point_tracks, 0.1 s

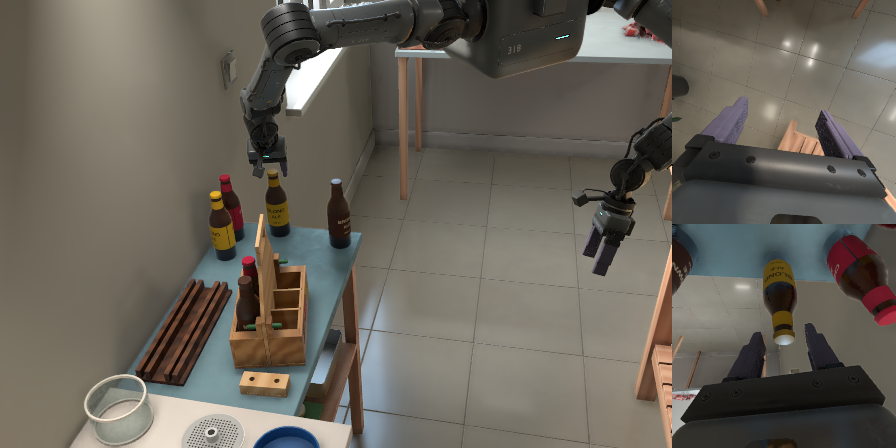R -168 -140 1802, 5 47 88, -100 6 2, 56. L 581 81 1530, -23 90 36, 13 -34 93, 94. Camera 1074, -6 -83 -56
0: (264.9, 143.9, 1.696)
1: (285.5, 169.1, 1.801)
2: (256.9, 171.0, 1.803)
10: (613.8, 210.4, 1.487)
11: (588.3, 249.7, 1.584)
12: (599.5, 269.3, 1.477)

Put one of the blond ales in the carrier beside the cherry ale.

0: (265.9, 148.6, 1.710)
1: (286.3, 173.4, 1.814)
2: (257.9, 175.2, 1.816)
10: (613.8, 210.4, 1.487)
11: (588.3, 249.7, 1.583)
12: (599.5, 269.3, 1.477)
